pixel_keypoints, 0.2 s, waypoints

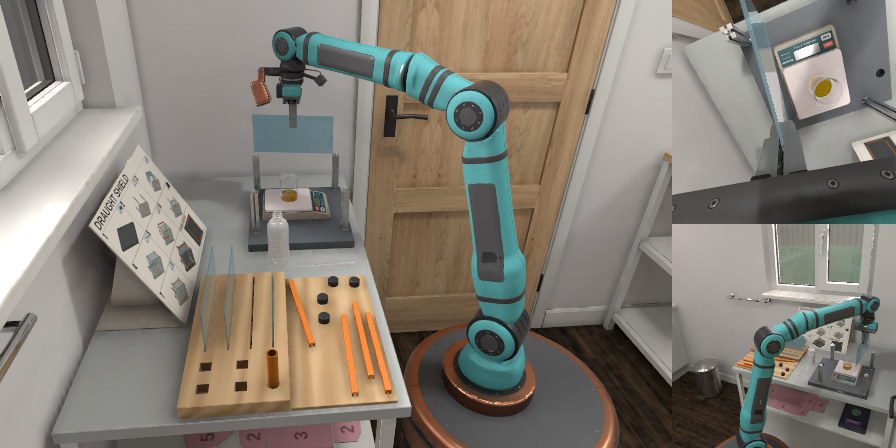R -126 -297 1516, -2 87 49, -1 49 -87, 2. Base. Camera 1572, 2 -87 -50

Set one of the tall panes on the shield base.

R458286526459344523459346528 B500500500
